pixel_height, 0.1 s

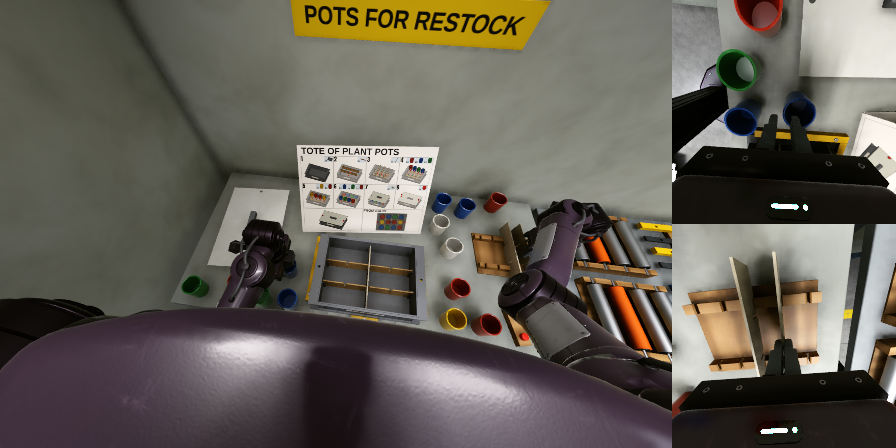R 609 699 298, 1 100 0, 99 -1 -14, 2. L -153 655 231, 0 100 0, 14 0 99, 18. Base. Camera 753, 0 86 50, 100 0 0

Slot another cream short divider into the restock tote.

R528252062500500500498 L282268098 B500500500
